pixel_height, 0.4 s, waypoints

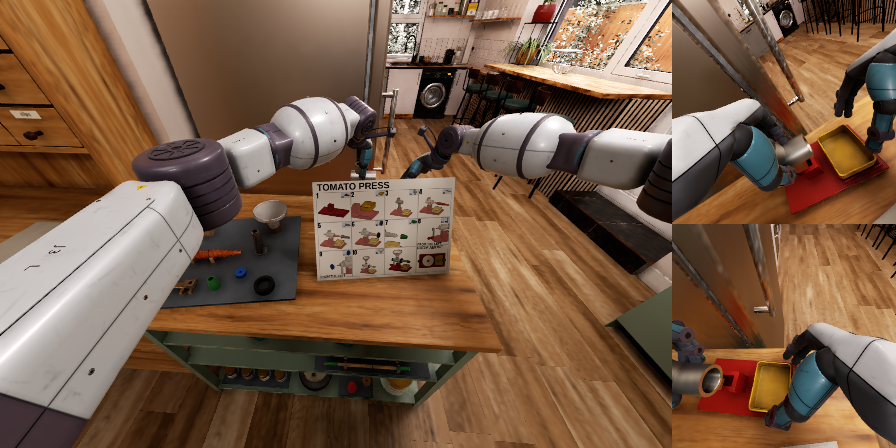R 249 461 745, -57 80 -17, 26 37 89, 95, tips 21 0 153, 30 116 154, 6 116 155. L 98 406 750, 3 100 -4, -13 -4 -99, 38, tips 21 -29 153, 29 -86 154, 6 -87 154. Base. Head -10 41. Camera 593, 0 66 76, 100 0 0

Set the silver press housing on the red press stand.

R400187133t500500500i500500500m500500500 L365175179504498503485t502470492i500519495m500510497 B500500500
